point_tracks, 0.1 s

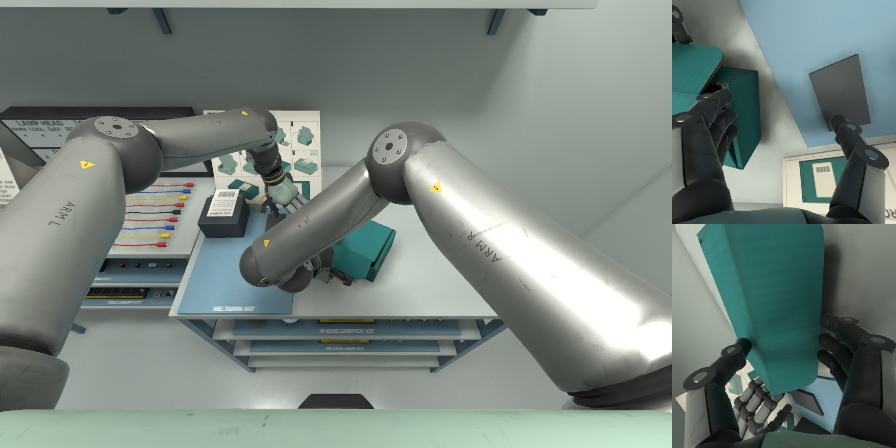R -9 78 738, 31 -6 95, -38 91 19, 76, tips 0 -47 145, 23 47 147, 0 47 146, -23 47 146. L -132 -17 814, 19 69 70, -85 -25 47, 108, tips 0 64 145, 23 -62 147, 0 -62 147, -23 -62 147. Base. Head 0 52. Camera 1561, 0 -61 -79
0: (314.8, 260.0, 0.625)
1: (338.4, 235.8, 0.729)
2: (325.1, 266.9, 0.747)
3: (0.000, -0.047, 0.145)
4: (0.023, 0.047, 0.147)
5: (0.000, 0.047, 0.146)
6: (-0.023, 0.047, 0.146)
10: (277.4, 186.2, 0.729)
11: (275.1, 212.6, 0.844)
12: (308.0, 222.7, 0.784)
13: (0.000, 0.064, 0.145)
14: (0.023, -0.062, 0.147)
15: (0.000, -0.062, 0.147)
16: (-0.023, -0.062, 0.147)
base: (0.000, 0.000, 0.000)
head: (0.001, 0.908)

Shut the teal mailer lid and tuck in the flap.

0: (319.4, 249.2, 0.621)
1: (341.6, 230.1, 0.731)
2: (327.7, 260.9, 0.742)
4: (0.023, 0.044, 0.147)
5: (0.000, 0.044, 0.146)
6: (-0.023, 0.044, 0.146)
10: (280.1, 190.7, 0.737)
11: (277.0, 215.7, 0.848)
12: (306.3, 226.2, 0.800)
14: (0.023, -0.053, 0.149)
15: (0.000, -0.057, 0.148)
16: (-0.023, -0.055, 0.148)
